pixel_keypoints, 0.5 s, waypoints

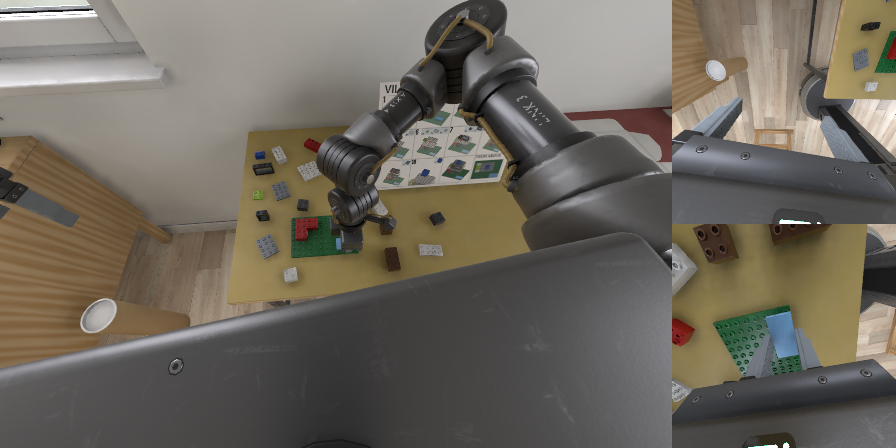R 31 47 620, 0 46 89, 8 89 -45, 31. L -467 -16 353, 0 46 89, 99 11 -6, 110. Camera 627, 0 -46 -89

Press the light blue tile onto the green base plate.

R512501536510521524511538536 L103400501
